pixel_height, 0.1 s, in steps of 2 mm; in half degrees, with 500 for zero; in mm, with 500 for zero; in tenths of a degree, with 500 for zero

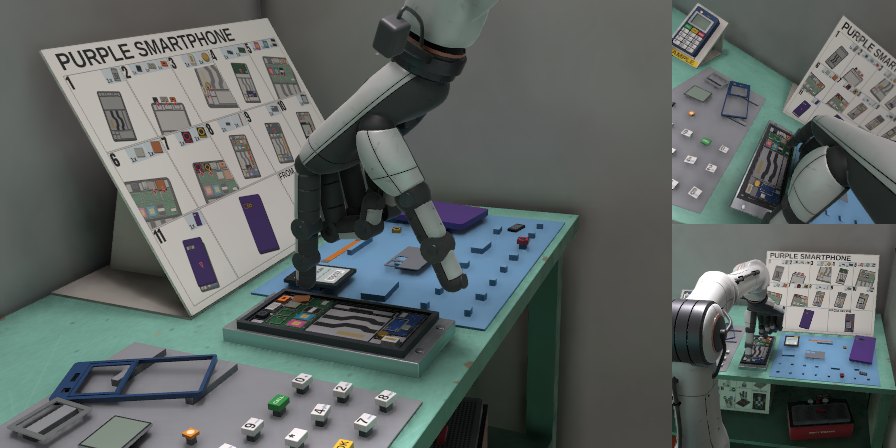R 20 269 699, 13 98 -13, -80 18 57, 100, tips 21 -16 175, 22 149 176, 9 62 106, -14 57 94, -30 55 85. Base. Camera 1098, -2 30 95, 100 5 0

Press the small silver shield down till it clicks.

R362274413508498507499t500501500i500500500m500500500r500500500l500501500 B500500500
